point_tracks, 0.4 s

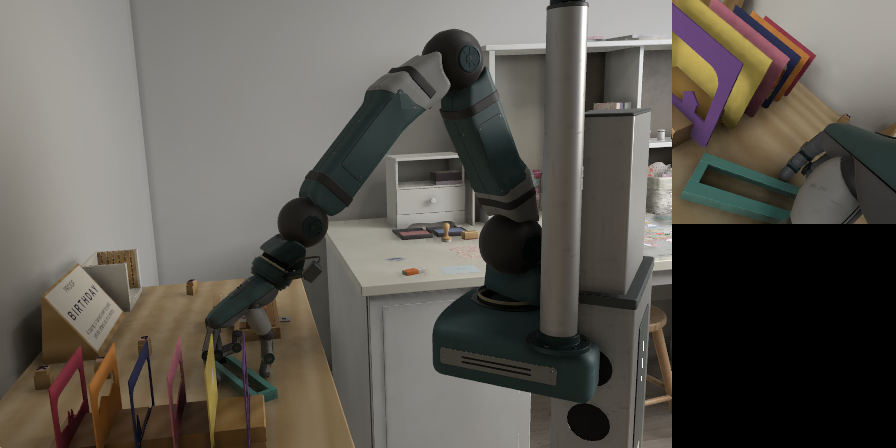R -141 214 869, 7 100 6, -96 8 -25, 36, tips 16 11 124, 15 79 125, 7 44 66. Base. Camera 1204, -4 -98 -19
0: (230.9, 288.9, 0.862)
1: (256.9, 368.4, 0.876)
2: (217.7, 374.0, 0.862)
3: (0.016, 0.011, 0.124)
4: (0.015, 0.079, 0.125)
5: (0.007, 0.044, 0.066)
base: (0.000, 0.000, 0.000)

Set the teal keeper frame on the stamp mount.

0: (236.4, 295.6, 0.834)
1: (254.0, 368.1, 0.881)
2: (222.0, 377.8, 0.853)
3: (0.014, 0.015, 0.124)
4: (0.015, 0.075, 0.125)
5: (0.007, 0.043, 0.074)
